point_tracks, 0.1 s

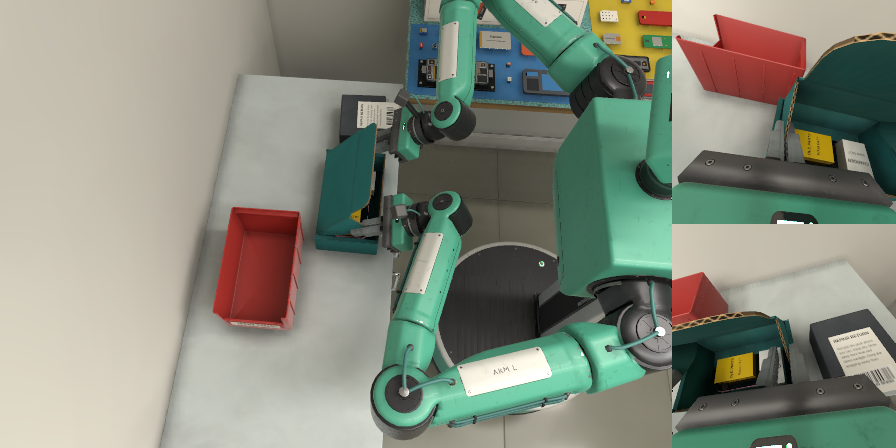R 76 -177 1188, -76 16 63, 15 -90 41, 16. L 46 12 1132, -84 14 53, 7 -93 36, 2. Base. Camera 1151, -3 -40 -92
0: (414.7, 129.9, 1.113)
1: (368.0, 151.0, 1.181)
2: (370.0, 137.6, 1.196)
10: (407.6, 220.5, 1.069)
11: (356.8, 223.8, 1.136)
12: (356.3, 233.5, 1.128)
base: (0.000, 0.000, 0.000)

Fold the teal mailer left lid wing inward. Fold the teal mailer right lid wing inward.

0: (414.6, 129.6, 1.111)
1: (367.9, 150.9, 1.180)
2: (369.9, 137.5, 1.194)
10: (407.1, 220.8, 1.069)
11: (356.8, 224.3, 1.137)
12: (356.2, 233.1, 1.130)
